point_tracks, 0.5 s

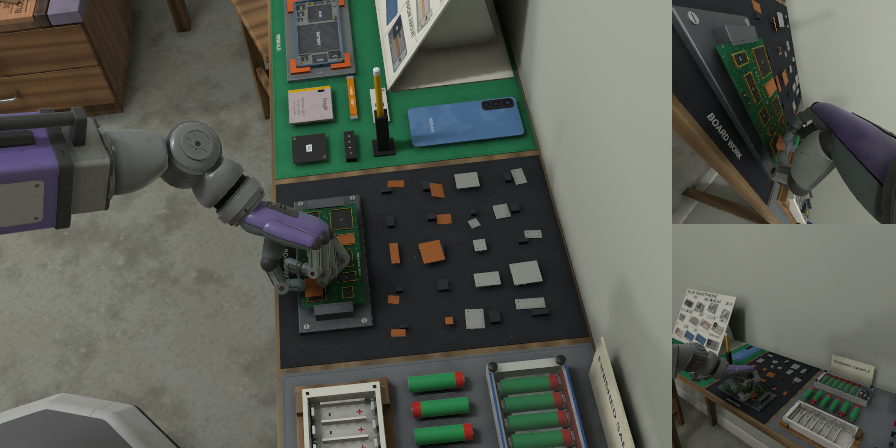R -29 86 1028, 18 95 27, 98 -17 -6, 0, tips 18 33 104, 19 62 105, 6 33 78, -8 30 70, -17 31 62. Base. Camera 908, -10 -58 -81
0: (293.8, 200.1, 0.996)
1: (304.2, 293.1, 1.029)
2: (320.0, 290.5, 1.027)
3: (0.018, 0.033, 0.104)
4: (0.019, 0.062, 0.105)
5: (0.006, 0.033, 0.078)
6: (-0.008, 0.030, 0.070)
7: (-0.017, 0.031, 0.062)
base: (0.000, 0.000, 0.000)

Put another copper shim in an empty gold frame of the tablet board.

0: (295.2, 203.4, 1.001)
1: (305.0, 296.0, 1.034)
2: (320.7, 293.5, 1.033)
3: (0.018, 0.034, 0.103)
4: (0.020, 0.057, 0.102)
6: (-0.008, 0.030, 0.069)
7: (-0.016, 0.031, 0.063)
